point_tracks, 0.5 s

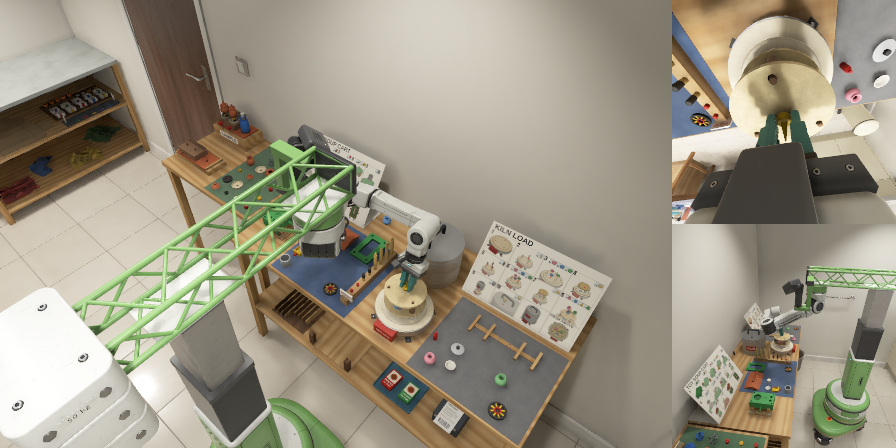R 247 215 1657, -13 81 57, 73 47 -51, 21. Base. Camera 2305, -4 -71 -71
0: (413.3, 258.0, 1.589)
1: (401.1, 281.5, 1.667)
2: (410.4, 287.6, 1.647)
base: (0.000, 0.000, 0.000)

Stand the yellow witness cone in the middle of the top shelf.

0: (413.1, 258.9, 1.593)
1: (399.2, 281.2, 1.675)
2: (412.0, 289.7, 1.647)
